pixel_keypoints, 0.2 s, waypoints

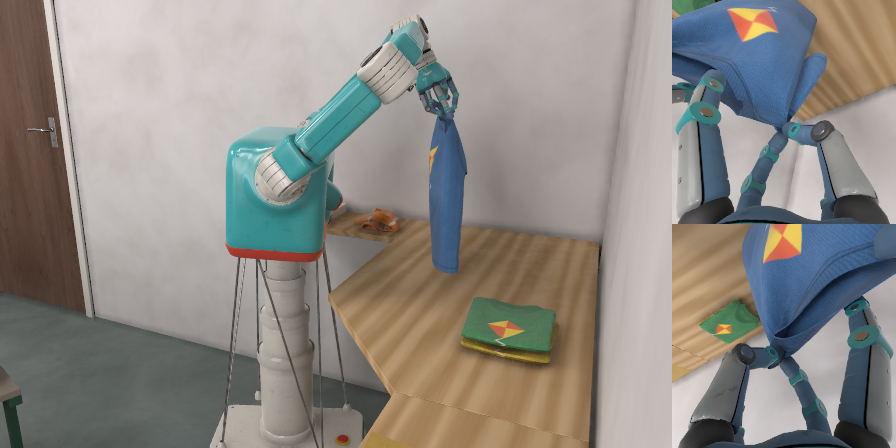R 277 -272 1360, 45 88 15, 88 -41 -23, 0, tips 0 -9 122, 76 0 121, 0 3 119, -75 0 122. L 286 -335 1520, 45 88 13, -78 32 53, 0, tips 0 8 121, 75 0 122, 0 -4 119, -83 0 119. Base. Camera 564, 0 -96 -28

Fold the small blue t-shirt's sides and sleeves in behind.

R590268500t500523482i499500500m500473476r499500500 L583258500t500478483i500500500m500527476r498500499 B508502473
